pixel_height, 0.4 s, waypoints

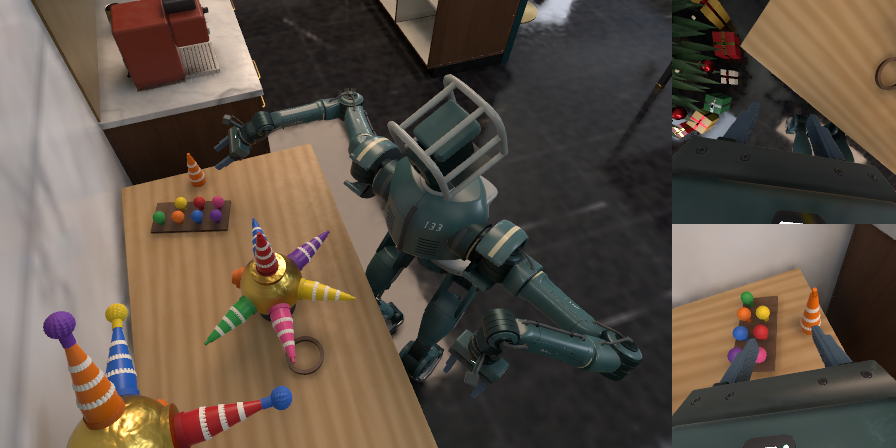R -410 1152 1115, -79 60 -12, -18 -4 98, 74. L 273 1065 335, -18 97 -17, -69 0 72, 66. Base. Camera 1334, -1 81 59, 100 1 0

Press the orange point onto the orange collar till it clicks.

R210161097495515509500 L461378269 B500500500
